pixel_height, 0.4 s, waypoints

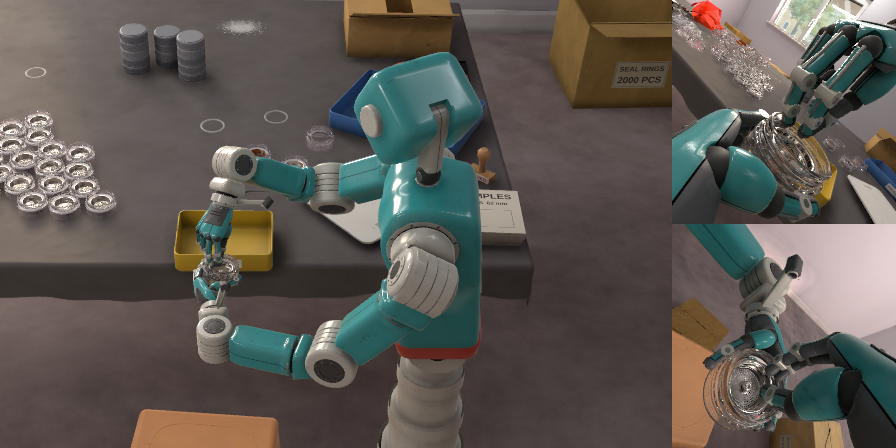R -159 1152 1331, -2 99 -12, -38 -12 -92, 7, tips 9 23 82, 16 38 83, 4 43 85, -7 27 43, -14 26 39. L -152 1181 1333, 49 0 87, 87 -3 -49, 57, tips 2 0 81, 15 -68 82, 2 -65 83, -8 -59 80, -18 -59 72. Camera 1311, 2 63 78, 100 -4 0

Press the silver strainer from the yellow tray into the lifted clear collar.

R217255161501500500499t500497500i500503500m500497498l500500500 L222268130500500500485t505459493i498523502m501517498r500499500l500499500
